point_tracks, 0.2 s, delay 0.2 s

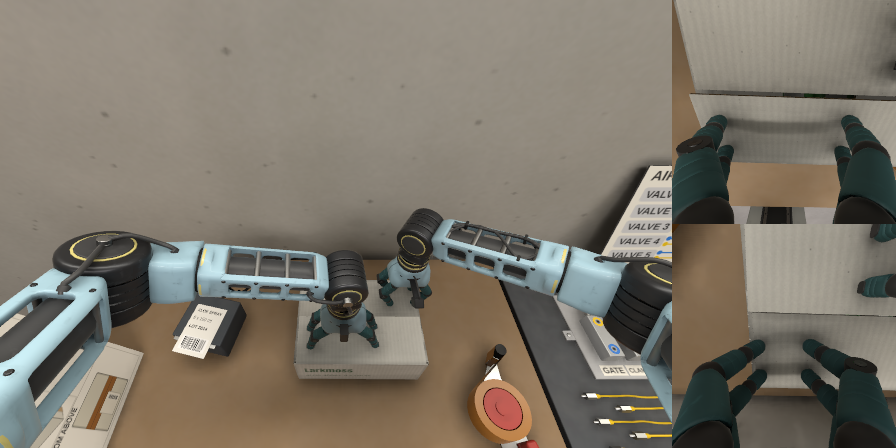R 150 161 699, 0 66 75, -100 2 -2, 38, tips 19 -27 131, 19 27 131, -19 27 131, -19 -27 131. L 13 231 631, 0 67 75, 100 -2 1, 112, tips 20 67 131, 19 -67 131, -19 -66 131, -19 66 131. Base. Head 0 49. Camera 757, 0 -66 -75
0: (409.6, 263.9, 0.609)
1: (412.3, 292.5, 0.700)
2: (387.4, 293.3, 0.699)
3: (0.019, -0.027, 0.131)
4: (0.019, 0.027, 0.131)
5: (-0.019, 0.027, 0.131)
6: (-0.019, -0.027, 0.131)
10: (342.4, 307.5, 0.541)
11: (372.9, 333.2, 0.632)
12: (309.7, 334.5, 0.630)
13: (0.020, 0.067, 0.131)
14: (0.019, -0.067, 0.131)
15: (-0.019, -0.066, 0.131)
16: (-0.019, 0.066, 0.131)
base: (0.000, 0.000, 0.000)
head: (0.001, 0.850)

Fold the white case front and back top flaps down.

0: (409.0, 264.7, 0.612)
1: (412.5, 293.1, 0.703)
2: (386.8, 293.9, 0.702)
3: (0.019, -0.027, 0.132)
4: (0.019, 0.030, 0.132)
10: (342.0, 308.7, 0.551)
11: (372.0, 333.4, 0.642)
12: (309.7, 335.0, 0.639)
13: (0.020, 0.064, 0.132)
14: (0.019, -0.065, 0.132)
15: (-0.019, -0.066, 0.132)
head: (-0.001, 0.850)
